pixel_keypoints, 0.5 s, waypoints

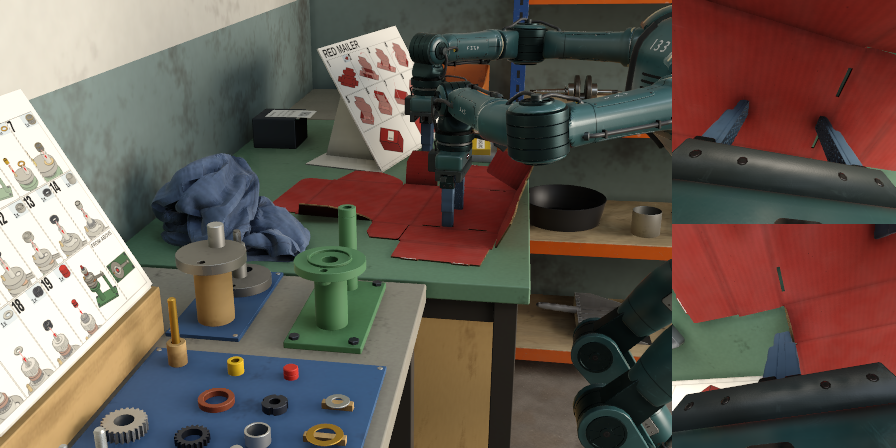R 188 -150 1701, 3 94 35, -33 34 -88, 0. L 216 -24 1524, 3 94 34, -32 33 -89, 88. Base. Camera 523, -3 -94 -34

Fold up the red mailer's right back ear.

R583349481584435482581438482 L615395502609504501620473504 B500500500
